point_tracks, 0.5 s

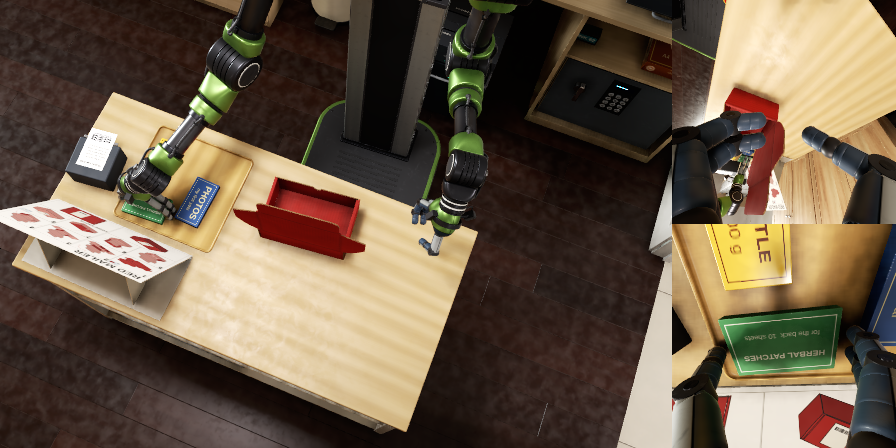R -523 -53 1864, -3 37 93, 94 31 -10, 126, tips 0 -75 145, 12 75 146, -12 76 145. L 200 21 1638, -40 33 86, 10 94 -32, 35, tips 0 26 130, 12 -25 130, -12 -25 130. Base. Camera 2548, 1 -32 -95
0: (134.3, 185.1, 1.753)
1: (120.8, 195.4, 1.871)
2: (169.5, 211.9, 1.857)
3: (0.000, -0.075, 0.145)
4: (0.012, 0.075, 0.146)
5: (-0.012, 0.076, 0.145)
10: (444.5, 214.7, 1.535)
11: (419.5, 242.4, 1.629)
12: (416.4, 221.0, 1.647)
13: (0.000, 0.026, 0.130)
14: (0.012, -0.025, 0.130)
15: (-0.012, -0.025, 0.130)
base: (0.000, 0.000, 0.000)

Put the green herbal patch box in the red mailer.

0: (134.6, 185.3, 1.755)
1: (121.0, 195.7, 1.874)
2: (169.7, 212.1, 1.859)
3: (0.000, -0.075, 0.146)
4: (0.012, 0.074, 0.147)
5: (-0.012, 0.074, 0.147)
10: (444.6, 214.7, 1.535)
11: (419.5, 242.4, 1.629)
12: (416.4, 221.0, 1.647)
13: (0.000, 0.027, 0.129)
14: (0.012, -0.026, 0.130)
